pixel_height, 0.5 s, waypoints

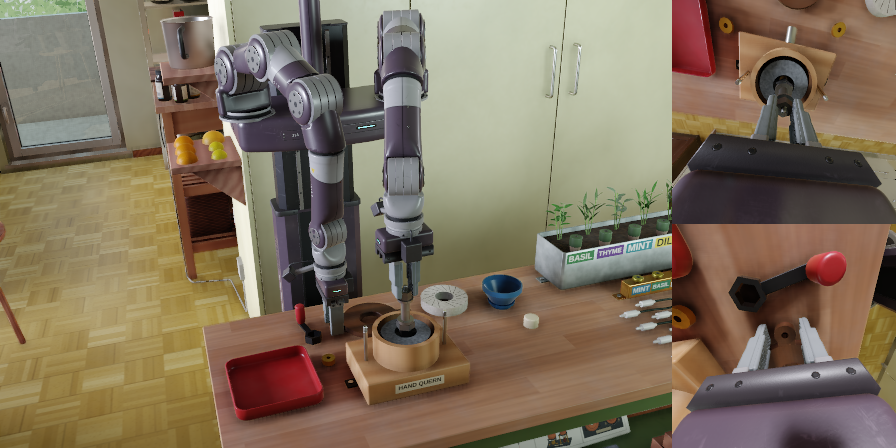R -44 791 1224, 1 100 0, -26 0 96, 42. L 98 616 1060, 1 100 1, 96 -1 28, 21. Base. Camera 807, -2 41 91, 100 5 0

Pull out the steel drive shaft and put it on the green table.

R341310058493531493500 L404272224500500500479 B500500500
